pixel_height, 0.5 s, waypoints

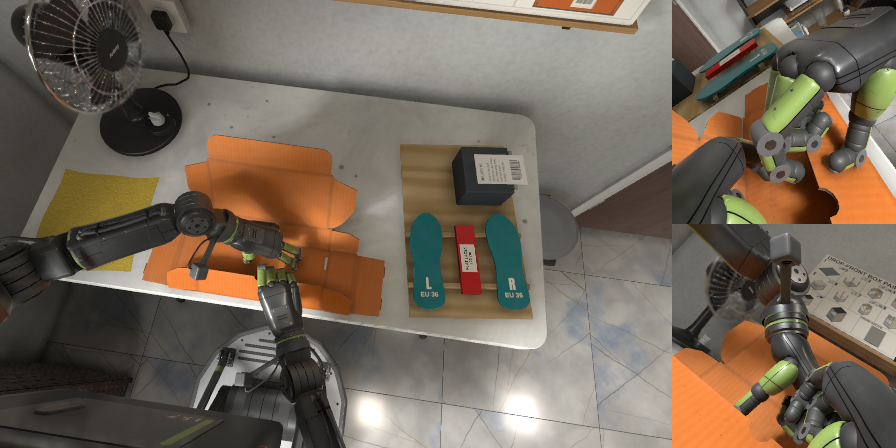R -138 764 165, -25 64 73, -18 -77 62, 15, tips 18 26 105, 17 68 108, 6 43 75, -10 40 66, -22 39 60. L -138 793 203, 4 99 -12, -100 4 3, 95, tips 11 9 124, 24 -99 125, 5 -102 125, -10 -40 63, -22 -39 57. Base. Camera 809, 1 94 35, 100 -1 0

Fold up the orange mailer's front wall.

R260301056478492491497t496502501i500501500m500500500r500500500l500500500 L269265001497500501485t504496502i500499500m501501501r500500500l501500500 B500500500
